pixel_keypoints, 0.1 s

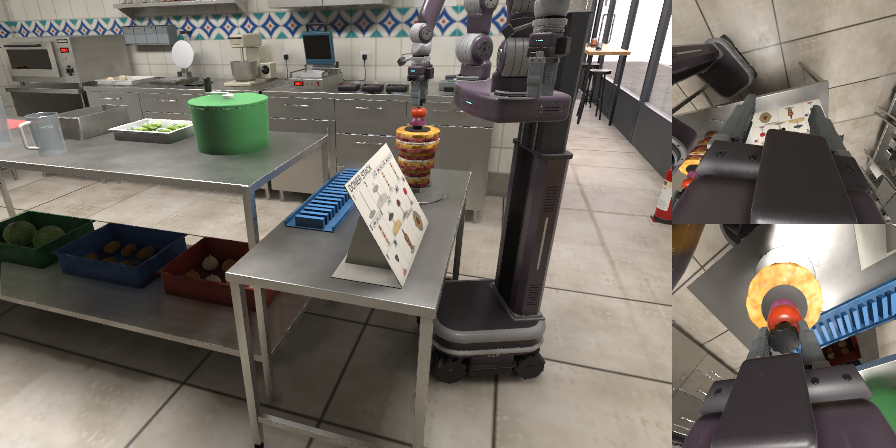R 300 -443 1612, 4 91 42, -63 35 -70, 41. L 472 -306 1035, 1 95 32, -67 25 -70, 77. Base. Camera 1328, -3 -91 -41

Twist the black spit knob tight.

R583263500585313497577316502 L709217500694302500709300500 B500500500
